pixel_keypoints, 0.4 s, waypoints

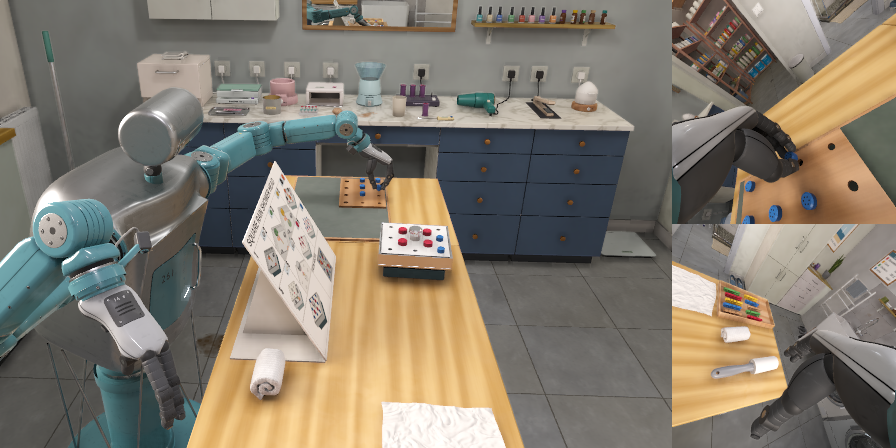R -235 208 741, -1 90 44, 71 32 -63, 96, tips 15 -12 123, 21 106 124, 4 106 125. L 136 -124 1854, -1 90 44, -98 7 -16, 10, tips 15 -34 124, 24 -58 126, 7 -60 125. Base. Camera 1588, 1 -90 -44

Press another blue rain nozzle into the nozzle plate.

R301626500 L547371457542428459549428458t501489497i498506498m500506498
